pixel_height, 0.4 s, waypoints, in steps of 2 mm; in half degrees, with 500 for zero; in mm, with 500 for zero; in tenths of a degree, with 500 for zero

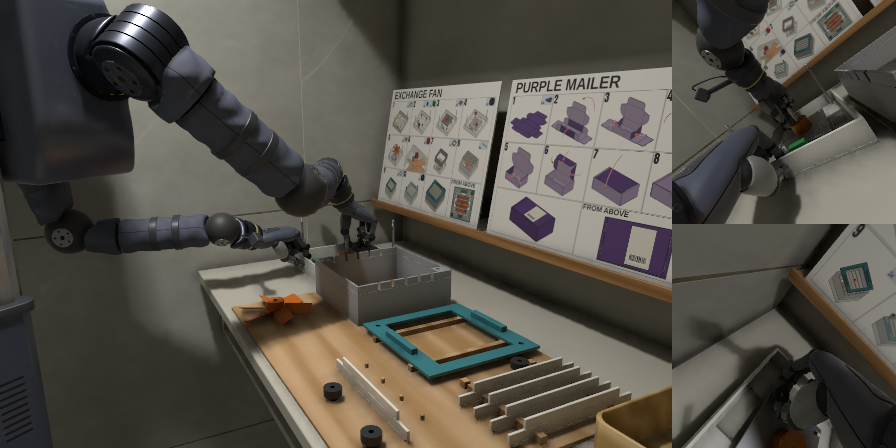R 38 351 1277, -8 100 -4, 82 9 57, 16, tips 11 32 124, 25 61 125, 6 64 125, -10 40 64, -21 39 57. L -94 366 1199, 41 86 29, -69 50 -52, 0, tips 13 -51 119, 16 -62 124, 7 -45 63, -10 -43 56, -22 -42 51. Base. Camera 1189, -1 22 98, 100 3 0

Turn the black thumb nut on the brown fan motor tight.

R355248418499567499484t509527490i497487495m499484493r500500497l501500497 L301267407499500502500t513471480i515553458m500500500r500500500l500500500 B500500500
